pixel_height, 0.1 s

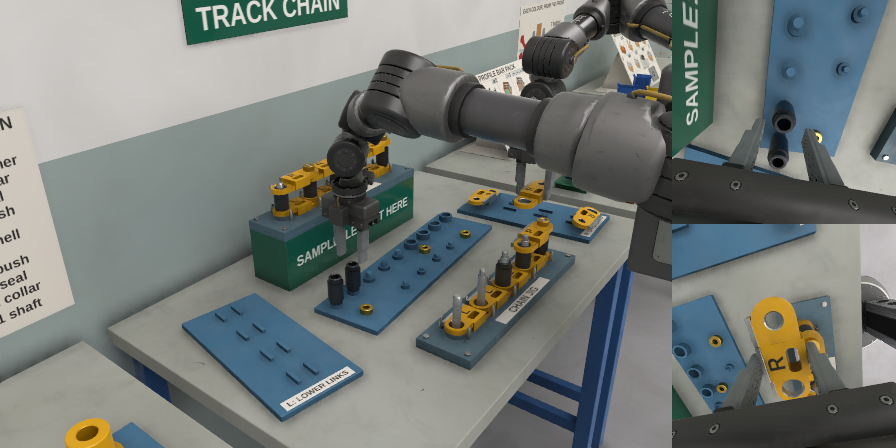R 408 503 1219, 0 100 1, 77 1 -64, 50. L 7 561 1074, 0 100 0, 76 0 -65, 44. Base. Camera 667, -2 42 91, 100 4 0

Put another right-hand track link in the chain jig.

R525202164500501500490 L351252106 B500500500
